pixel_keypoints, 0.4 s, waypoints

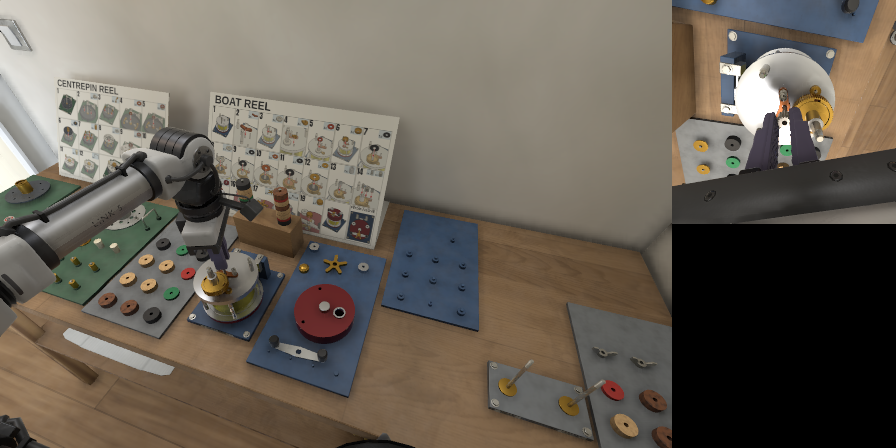R -214 65 602, 0 73 68, 8 68 -73, 13. Base. Head 18 43. Camera 603, 0 -73 -68

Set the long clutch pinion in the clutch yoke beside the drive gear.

R370488518388551512386566519 B500500500 E499500
